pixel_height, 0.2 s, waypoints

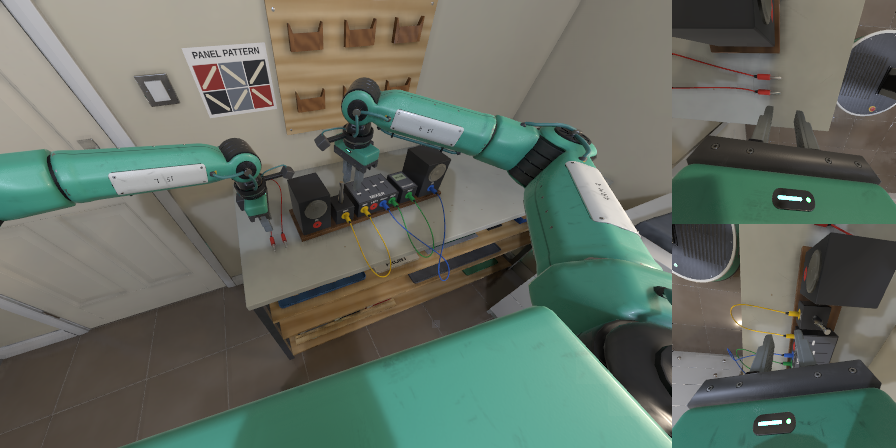R 44 381 495, -4 100 5, -63 -6 77, 31. L -192 467 425, 4 100 8, 25 6 -97, 32. Base. Camera 636, 0 75 67, 100 0 0

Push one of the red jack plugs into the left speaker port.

R348179257496483497500 L266220160496519500500 B500500500
